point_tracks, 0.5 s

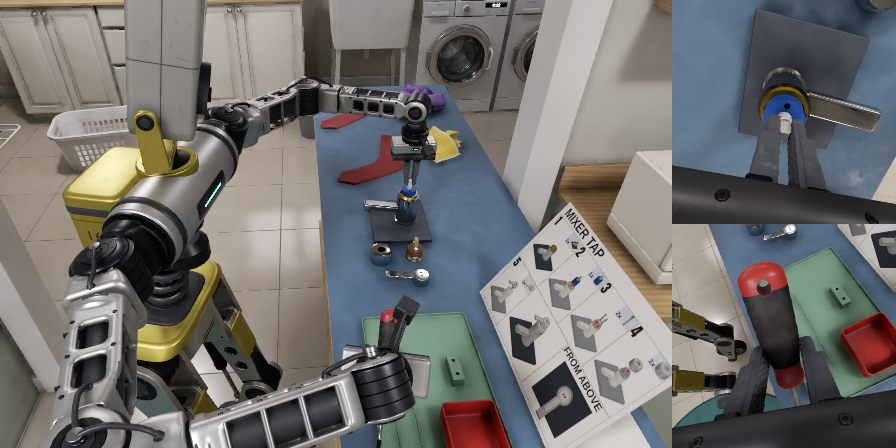R 75 200 732, 13 13 98, 98 10 -15, 29. L 200 -120 1344, 0 79 61, -100 2 -3, 9. Base. Camera 882, 0 -79 -62
0: (383.0, 372.5, 0.614)
1: (369.5, 356.6, 0.735)
2: (402.8, 361.4, 0.728)
10: (413.2, 139.0, 1.270)
11: (403.6, 178.8, 1.343)
12: (414.3, 178.6, 1.344)
base: (0.000, 0.000, 0.000)

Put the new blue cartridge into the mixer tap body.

0: (383.4, 372.4, 0.614)
1: (373.2, 357.0, 0.735)
2: (399.8, 360.8, 0.729)
10: (413.1, 140.0, 1.272)
11: (401.0, 179.7, 1.345)
12: (416.8, 179.4, 1.346)
